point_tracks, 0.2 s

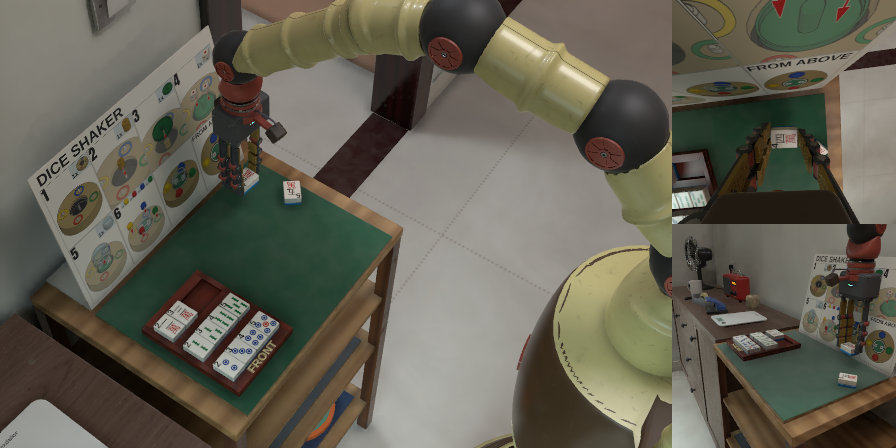R -164 -90 1711, -5 61 79, 62 -60 50, 41. Camera 1396, 4 -61 -79
0: (240.6, 125.8, 1.616)
1: (230.6, 182.3, 1.696)
2: (253.8, 162.5, 1.727)

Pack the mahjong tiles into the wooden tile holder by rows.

0: (229.7, 147.7, 1.586)
1: (218.3, 200.5, 1.671)
2: (246.1, 187.8, 1.692)
